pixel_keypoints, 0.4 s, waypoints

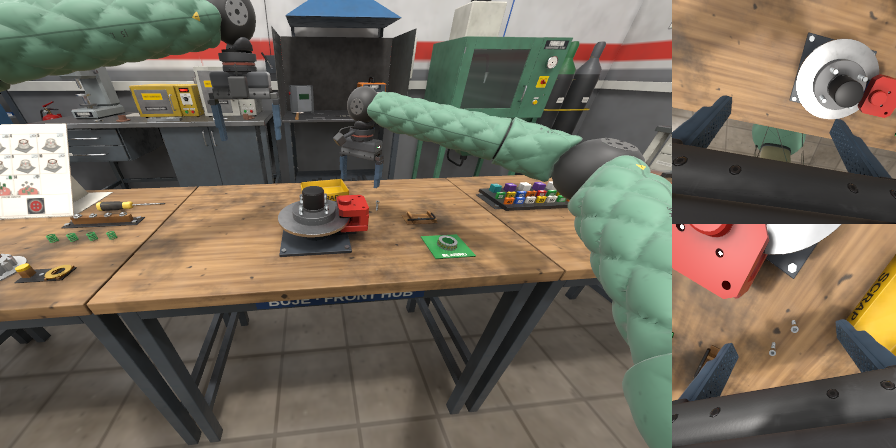R 74 -140 762, 0 85 53, -80 -32 51, 110. L -193 -204 557, 0 85 53, 99 -5 9, 110. Base. Head -6 31. Camera 409, 0 -85 -53

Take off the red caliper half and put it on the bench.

R521362380530441363510420413 L404273501 B500500500
